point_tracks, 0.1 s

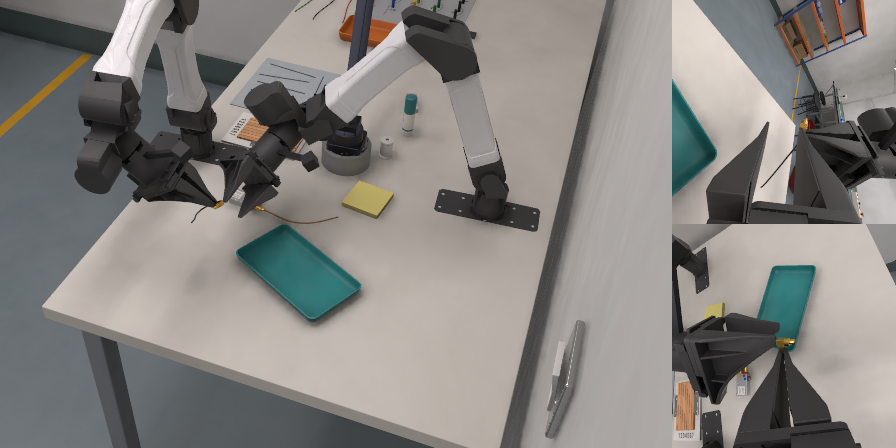R -205 -37 1311, 65 60 47, -36 78 -51, 3. L -164 -32 1323, -58 74 -33, -61 -67 -42, 34. Camera 1028, 4 -73 -68
0: (154.6, 152.9, 1.255)
1: (212.8, 194.8, 1.317)
2: (206.6, 205.5, 1.306)
10: (279.2, 151.7, 1.363)
11: (224.3, 192.5, 1.311)
12: (246.2, 214.8, 1.334)

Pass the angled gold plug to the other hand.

0: (154.5, 152.9, 1.255)
1: (212.5, 195.3, 1.316)
2: (207.1, 204.8, 1.306)
10: (279.0, 151.5, 1.362)
11: (223.9, 192.1, 1.311)
12: (245.9, 214.4, 1.333)
